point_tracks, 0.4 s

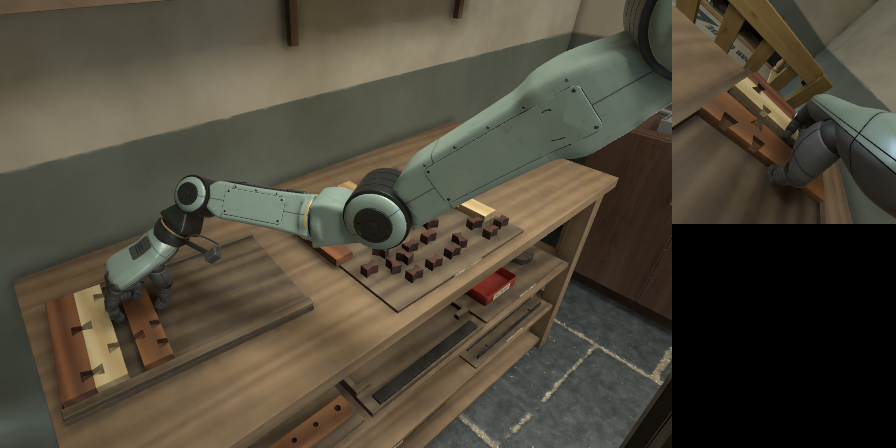R -382 165 837, -21 78 60, -82 20 -54, 34, tips 20 19 149, 19 93 150, 8 53 88, -13 49 78. Base. Camera 649, 0 -83 -56
0: (134.2, 263.3, 0.765)
1: (153.3, 303.5, 0.852)
2: (123.5, 312.1, 0.822)
3: (0.020, 0.019, 0.149)
4: (0.019, 0.093, 0.150)
5: (0.008, 0.053, 0.088)
6: (-0.013, 0.049, 0.078)
base: (0.000, 0.000, 0.000)

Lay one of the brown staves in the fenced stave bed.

0: (131.8, 262.9, 0.763)
1: (144.4, 306.0, 0.843)
2: (113.8, 312.3, 0.811)
3: (0.020, 0.020, 0.149)
4: (0.019, 0.094, 0.150)
5: (0.008, 0.053, 0.090)
6: (-0.013, 0.048, 0.079)
